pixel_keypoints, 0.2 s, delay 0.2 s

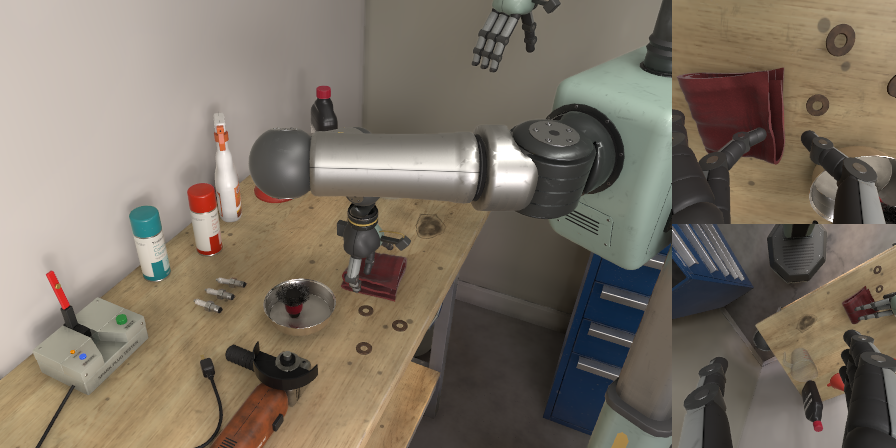R 358 -355 1259, 1 82 58, -78 37 -51, 126, tips 0 -75 145, 23 74 147, 0 74 147, -23 74 147. L 55 111 1272, 2 78 62, -42 57 -71, 39, tips 0 29 145, 23 -103 129, 0 -28 147, -23 -103 129. Camera 1780, 0 -81 -58

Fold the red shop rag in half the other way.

R680156500692233500647256500 L527462468516555455534517478t500519500i500500500m500482500r500500501
